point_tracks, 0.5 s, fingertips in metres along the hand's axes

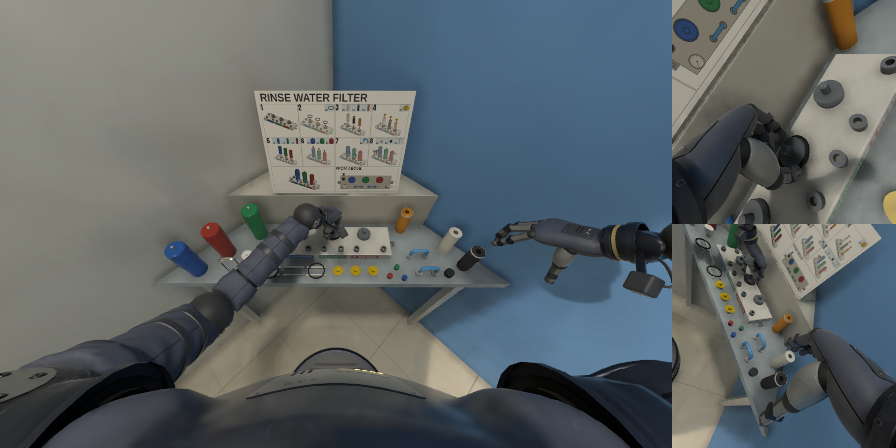R 417 78 500, 0 57 82, -62 -64 45, 96, tips 15 -12 123, 21 106 124, 4 106 125, -13 107 122, -28 104 102. L -12 23 807, 0 57 82, -50 71 -49, 29, tips 15 -16 124, 15 -78 126, 6 -43 74, -10 -40 66, -21 -39 60. Base. Head 0 55. Camera 737, 0 -57 -82
0: (567.4, 227.9, 0.402)
1: (549.1, 277.4, 0.474)
2: (497.3, 240.2, 0.527)
3 thumb: (0.015, -0.012, 0.123)
4 index: (0.021, 0.106, 0.124)
5 middle: (0.004, 0.106, 0.125)
6 ring: (-0.013, 0.107, 0.122)
7 little: (-0.028, 0.104, 0.102)
10: (331.2, 208.8, 0.708)
11: (328.1, 234.4, 0.795)
12: (335.1, 224.5, 0.819)
13 thumb: (0.015, -0.016, 0.124)
14 index: (0.015, -0.078, 0.126)
15 middle: (0.006, -0.043, 0.074)
16 ring: (-0.010, -0.040, 0.066)
17 little: (-0.021, -0.039, 0.060)
base: (0.000, 0.000, 0.000)
head: (-0.001, 0.960)

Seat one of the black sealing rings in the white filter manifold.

10: (331.0, 209.8, 0.713)
11: (327.2, 236.3, 0.797)
12: (335.6, 224.4, 0.826)
13 thumb: (0.015, -0.008, 0.124)
14 index: (0.015, -0.084, 0.125)
